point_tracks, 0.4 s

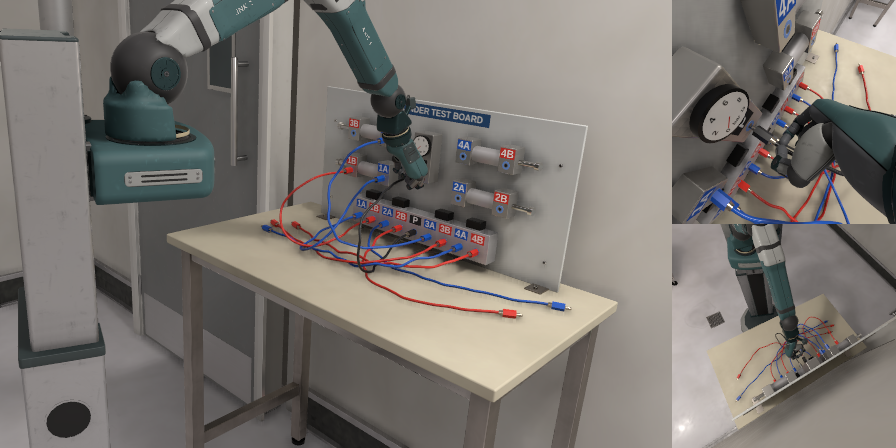R 164 -100 1509, -15 45 88, 64 72 -26, 0, tips 18 36 107, 19 50 108, 7 45 63. Base. Camera 1396, 5 -95 -31
0: (417.0, 154.1, 1.403)
1: (400.8, 178.4, 1.511)
2: (406.4, 184.3, 1.506)
3: (0.018, 0.036, 0.107)
4: (0.019, 0.050, 0.108)
5: (0.007, 0.045, 0.063)
base: (0.000, 0.000, 0.000)

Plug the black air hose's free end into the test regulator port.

0: (418.8, 152.2, 1.402)
1: (402.5, 176.6, 1.511)
2: (408.1, 182.5, 1.506)
3: (0.022, 0.061, 0.089)
4: (0.026, 0.028, 0.088)
